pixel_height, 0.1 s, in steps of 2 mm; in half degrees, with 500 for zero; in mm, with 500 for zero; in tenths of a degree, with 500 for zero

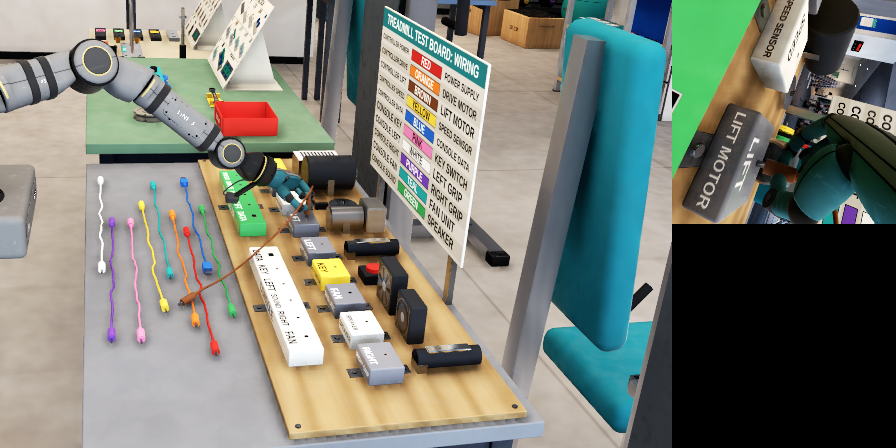R -3 680 1721, 72 59 -37, 47 -2 88, 2, tips 14 28 90, 17 47 92, 6 38 52. Base. Camera 1542, 3 38 92, 100 -7 0

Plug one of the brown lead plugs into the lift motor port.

R310209430500500500498t504518489i502483488m500500500
